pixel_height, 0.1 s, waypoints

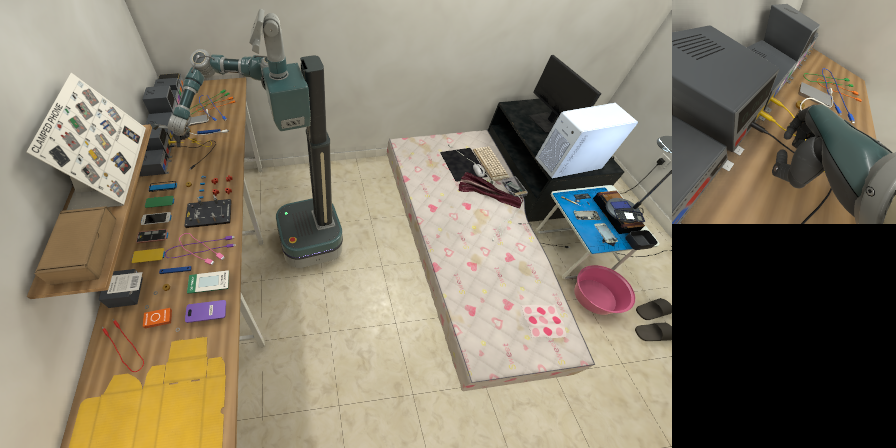R -818 1239 1456, -23 97 -5, -22 -1 97, 9, tips 17 30 107, 18 64 108, 6 44 74, -10 40 65, -22 40 58. Base. Camera 1305, -1 80 60, 100 1 0

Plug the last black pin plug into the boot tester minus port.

R182147063500467499501t500500500i500500500m500500501r500500500l500500500 B500500500
